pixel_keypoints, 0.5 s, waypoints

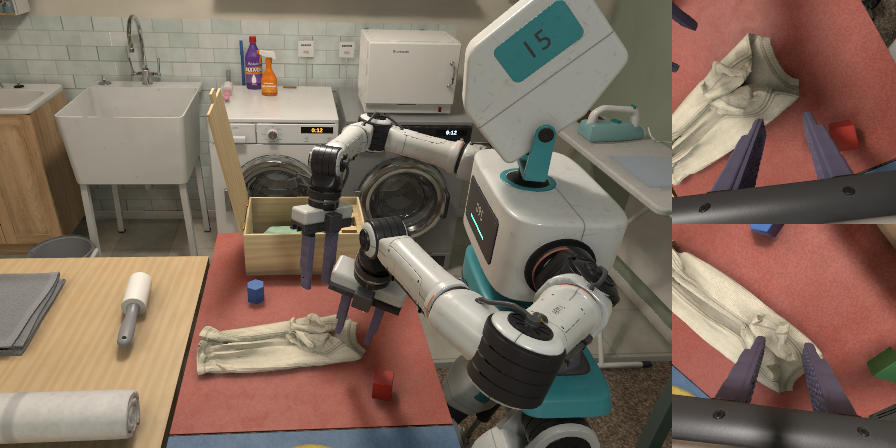R -42 120 1121, -10 95 29, 74 -13 66, 46. L 35 204 993, -15 71 69, 93 34 -15, 46. Base. Camera 773, 3 -87 -50

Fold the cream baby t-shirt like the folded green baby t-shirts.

R505531537495613533523607508 L526625537536669553503671538
